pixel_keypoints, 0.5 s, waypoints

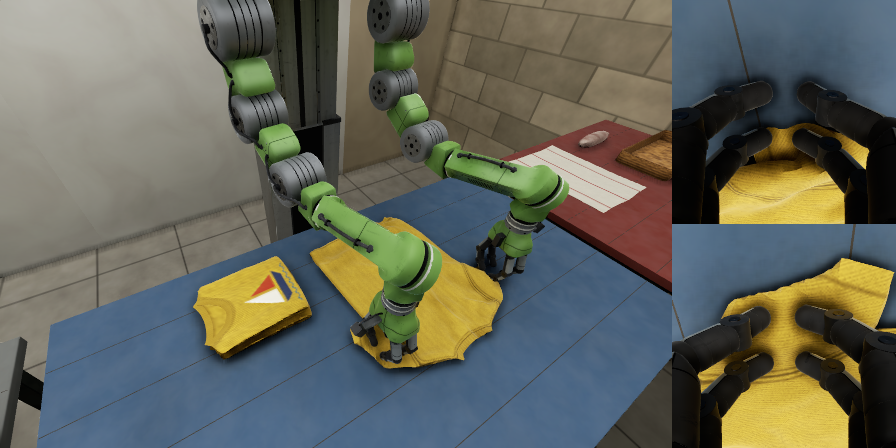R 103 246 620, -2 75 67, -51 -58 63, 15, tips 18 -16 146, 18 15 146, -18 16 146, -18 -16 146. L 405 116 778, -3 75 67, 35 63 -69, 15, tips 19 16 147, 18 -16 146, -18 -16 146, -18 14 146. Base. Camera 612, 2 -74 -67

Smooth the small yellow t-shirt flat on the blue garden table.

R557630505554690502543665508t500499501i500501502m500500500r500500500 L683518501668575501660559503t500500500i500500500m500499501r500505502 B500500500
